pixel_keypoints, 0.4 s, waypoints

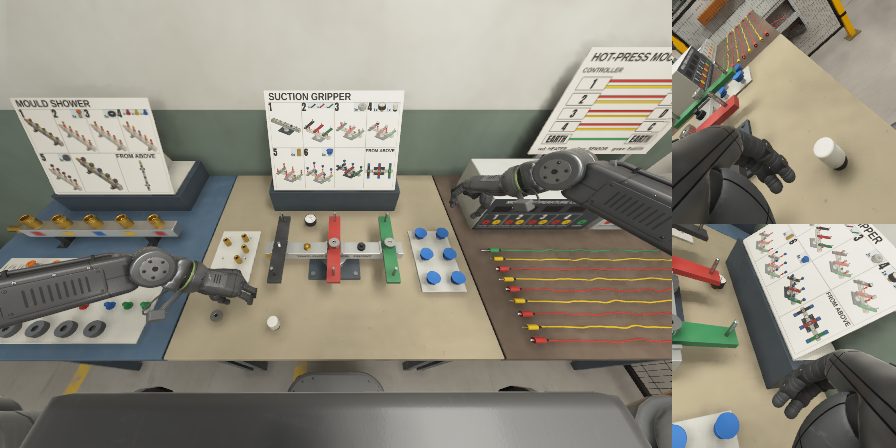R 327 -39 571, 0 62 79, -64 -60 47, 40, tips 13 13 105, 20 65 106, 5 65 105, -9 34 55, -18 33 50. L -239 186 547, 0 61 79, -100 8 -6, 41, tips 13 -12 104, 20 -66 105, 5 -67 105, -8 -34 56, -18 -33 50. Base. Head 0 52. Camera 649, 0 -61 -79

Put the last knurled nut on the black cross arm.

R652419500t500500500i500500500m500500500r500500500l500500500 L347600550358631535387621547t500500500i500501500m500500500r500500499l500500500 B500500500 E501499
